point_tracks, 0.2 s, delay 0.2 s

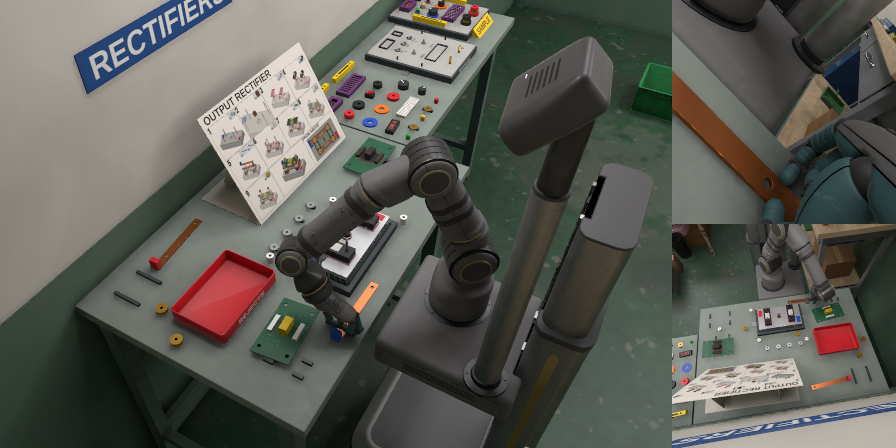R 15 226 1232, 0 71 71, 86 37 -36, 8, tips 14 24 90, 15 52 92, 5 36 56. Base. Camera 1032, 0 -71 -71
0: (342.8, 294.9, 1.147)
1: (336.4, 327.1, 1.237)
2: (347.6, 332.8, 1.227)
3: (0.014, 0.024, 0.090)
4: (0.015, 0.052, 0.092)
5: (0.005, 0.036, 0.056)
base: (0.000, 0.000, 0.000)

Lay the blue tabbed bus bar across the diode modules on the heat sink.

0: (341.2, 274.5, 1.111)
1: (337.0, 309.3, 1.201)
2: (345.4, 313.4, 1.193)
3: (0.014, 0.030, 0.088)
4: (0.016, 0.046, 0.089)
5: (0.005, 0.037, 0.054)
